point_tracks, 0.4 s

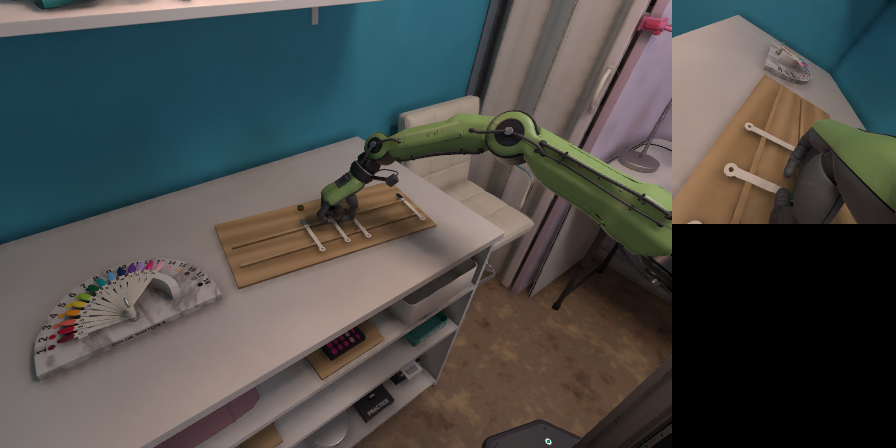R 1 -2 998, -7 78 62, -95 13 -27, 6, tips 17 31 107, 18 62 108, 6 43 74, -10 40 66. Base. Camera 659, 4 -77 -64
0: (338.6, 183.0, 0.923)
1: (340.1, 221.7, 1.002)
2: (330.4, 223.1, 0.995)
3: (0.017, 0.031, 0.107)
4: (0.018, 0.062, 0.108)
5: (0.006, 0.043, 0.074)
6: (-0.010, 0.040, 0.066)
base: (0.000, 0.000, 0.000)

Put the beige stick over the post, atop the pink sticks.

0: (338.4, 188.4, 0.933)
1: (339.8, 226.0, 1.011)
2: (330.2, 227.1, 1.005)
4: (0.018, 0.062, 0.107)
5: (0.006, 0.044, 0.074)
